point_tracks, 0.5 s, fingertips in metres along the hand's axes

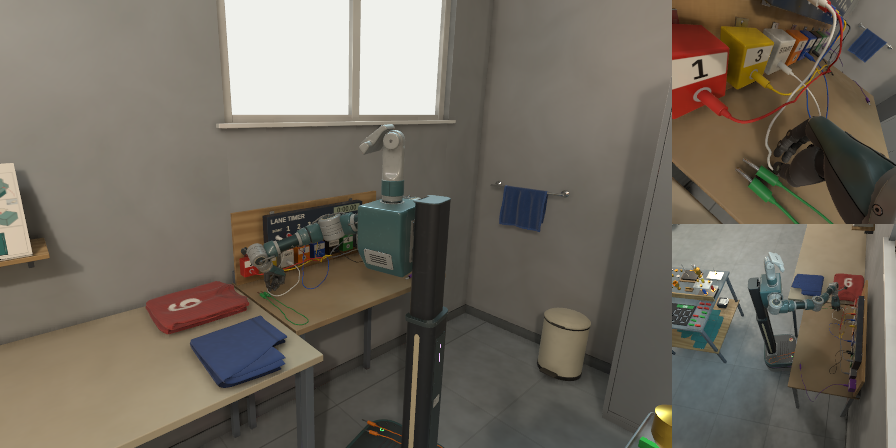R -278 276 1735, -12 93 36, 63 -21 75, 4, tips 15 37 125, 24 56 126, 6 56 125, -10 40 66, -22 39 59. Base. Camera 1556, 0 -96 -26
0: (272.6, 262.1, 1.692)
1: (268.7, 287.7, 1.726)
2: (272.9, 285.9, 1.744)
3 thumb: (0.015, 0.037, 0.125)
4 index: (0.024, 0.056, 0.126)
5 middle: (0.006, 0.056, 0.125)
6 ring: (-0.010, 0.040, 0.066)
7 little: (-0.022, 0.039, 0.059)
base: (0.000, 0.000, 0.000)

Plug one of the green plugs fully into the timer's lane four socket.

0: (272.6, 263.8, 1.694)
1: (267.1, 290.1, 1.721)
2: (274.4, 286.8, 1.753)
3 thumb: (0.015, 0.028, 0.125)
4 index: (0.024, 0.066, 0.126)
5 middle: (0.006, 0.066, 0.125)
6 ring: (-0.010, 0.040, 0.067)
7 little: (-0.021, 0.039, 0.060)
